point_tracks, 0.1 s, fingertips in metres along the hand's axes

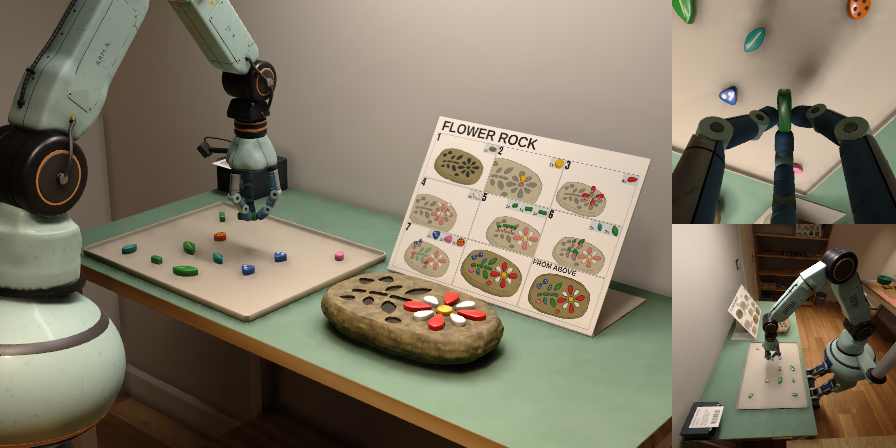R -155 -23 1943, 0 94 35, 67 -26 70, 13, tips 0 -14 147, 13 7 147, -12 8 147. Base. Camera 753, 0 -94 -35
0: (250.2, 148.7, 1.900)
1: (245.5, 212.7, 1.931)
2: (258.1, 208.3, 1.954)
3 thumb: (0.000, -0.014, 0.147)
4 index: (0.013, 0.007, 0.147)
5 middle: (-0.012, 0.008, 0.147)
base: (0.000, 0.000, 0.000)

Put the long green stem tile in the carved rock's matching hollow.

0: (268.0, 154.0, 1.861)
1: (265.7, 218.5, 1.896)
2: (273.9, 215.8, 1.909)
3 thumb: (0.000, -0.010, 0.146)
4 index: (0.008, 0.005, 0.145)
5 middle: (-0.008, 0.005, 0.144)
